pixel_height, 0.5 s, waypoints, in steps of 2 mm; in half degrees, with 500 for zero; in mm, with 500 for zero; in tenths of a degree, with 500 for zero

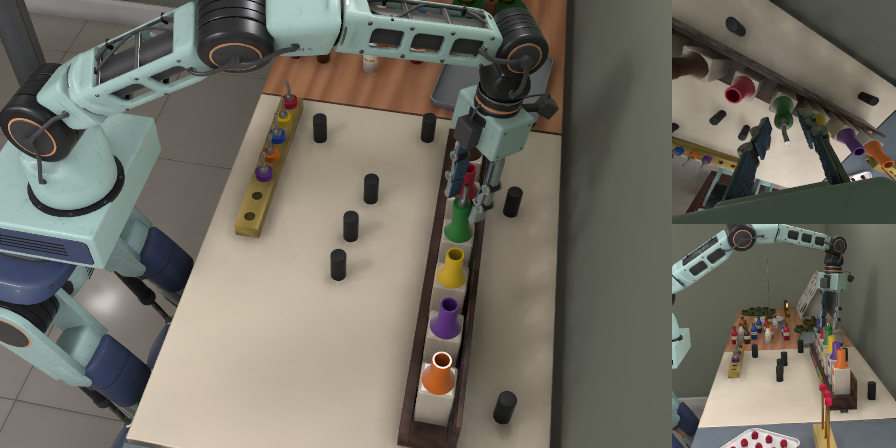R 198 915 801, -10 99 -5, 52 1 -86, 48. Base. Camera 1903, 0 77 63, 100 0 0

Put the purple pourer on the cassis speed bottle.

R467173520 B500500500
